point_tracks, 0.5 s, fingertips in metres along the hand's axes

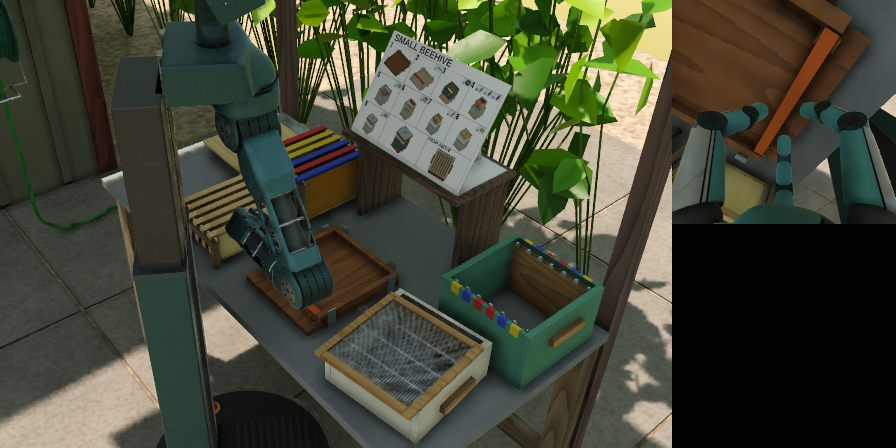R -118 128 1929, 16 70 69, -78 52 -35, 45, tips 0 -30 153, 26 15 153, -27 15 153. Base. Camera 1360, 1 -80 -61
0: (277.7, 241.5, 1.845)
1: (298.1, 267.5, 1.940)
2: (277.4, 281.6, 1.917)
3 thumb: (0.000, -0.030, 0.153)
4 index: (0.026, 0.015, 0.153)
5 middle: (-0.027, 0.015, 0.153)
base: (0.000, 0.000, 0.000)

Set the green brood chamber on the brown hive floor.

0: (302.5, 229.5, 1.835)
1: (331.1, 262.3, 1.906)
2: (297.4, 273.2, 1.901)
3 thumb: (0.000, -0.042, 0.152)
4 index: (0.037, 0.021, 0.153)
5 middle: (-0.036, 0.021, 0.153)
